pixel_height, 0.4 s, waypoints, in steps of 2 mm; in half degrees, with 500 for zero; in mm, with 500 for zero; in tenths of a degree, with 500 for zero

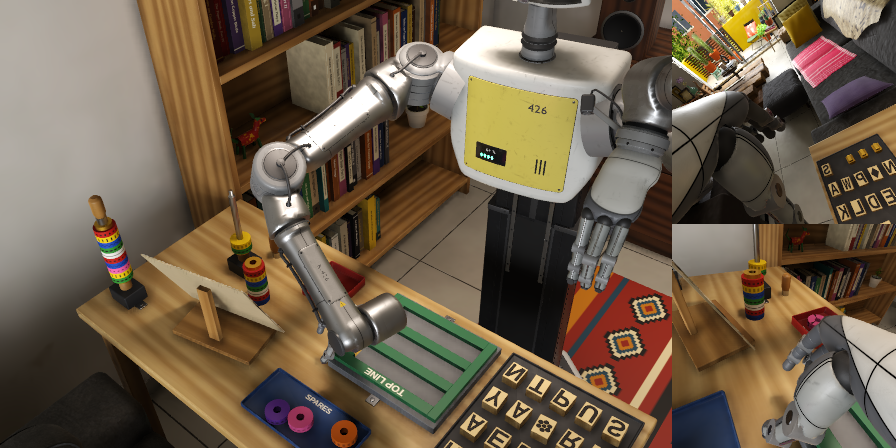R -100 1097 949, -49 87 -5, -7 2 100, 41, tips 12 11 134, 16 91 136, 7 47 80, -11 43 71. L 318 651 709, 0 100 0, 55 0 83, 104, tips 9 10 133, 25 -112 135, 6 -113 135, -11 -113 131. Base. Camera 1990, -4 63 77, 100 7 0

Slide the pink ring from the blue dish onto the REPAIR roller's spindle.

R316392442499481500500t500500500i500500500m500500500r500500499 L593249669 B500500500
